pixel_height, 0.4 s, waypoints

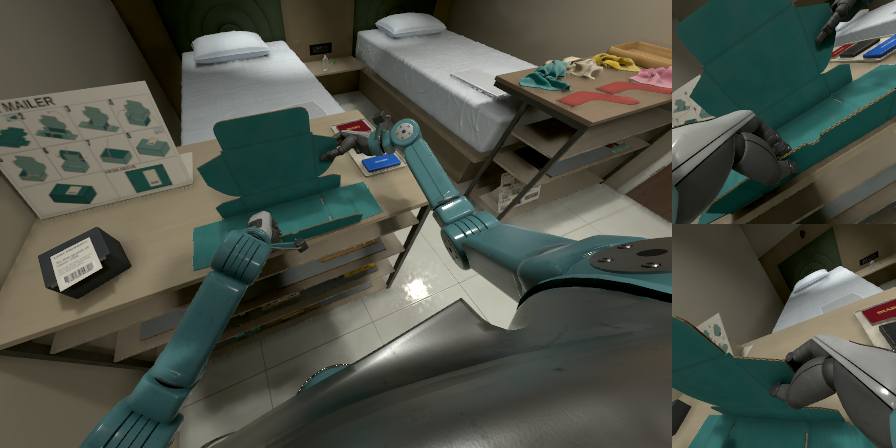R -36 383 520, -86 36 -35, -32 16 94, 0, tips 17 38 124, 24 49 123, 6 53 126. L -147 477 309, 13 96 23, 40 16 -90, 0, tips 15 -37 124, 21 -49 125, 4 -51 124. Base. Head -27 53. Camera 529, 0 80 60, 100 0 0

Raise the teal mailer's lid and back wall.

R317148144480526495501t505528487i495489494m499485492 L276236053492502497501t504473487i497520489m501506498 B500500500
